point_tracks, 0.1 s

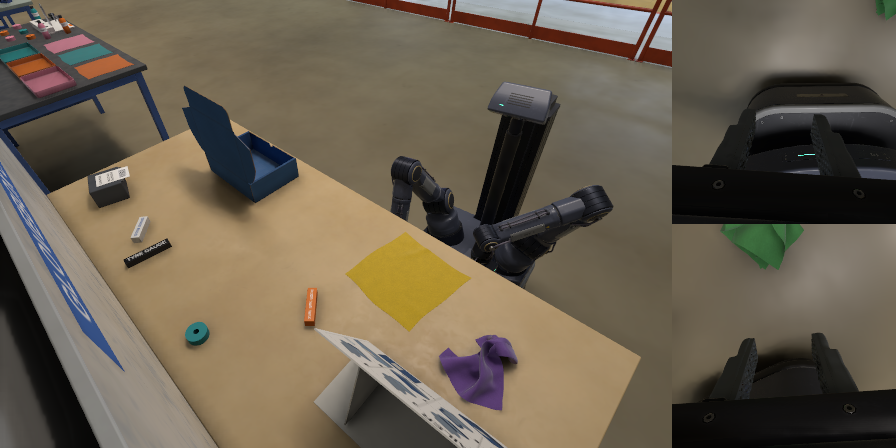R 244 251 1664, 5 72 69, -45 -60 66, 46. L 500 204 1374, 6 71 70, -70 -47 54, 47. Base. Camera 1675, -6 -71 -70
0: (391.8, 262.3, 1.581)
1: (394.6, 285.4, 1.642)
2: (386.5, 274.8, 1.686)
10: (479.3, 257.9, 1.289)
11: (464.4, 274.2, 1.392)
12: (480.9, 284.3, 1.356)
base: (0.000, 0.000, 0.000)

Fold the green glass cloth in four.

0: (389.9, 269.0, 1.602)
1: (393.6, 290.7, 1.666)
2: (384.2, 280.9, 1.707)
10: (479.3, 258.0, 1.289)
11: (464.4, 274.2, 1.392)
12: (480.9, 284.4, 1.356)
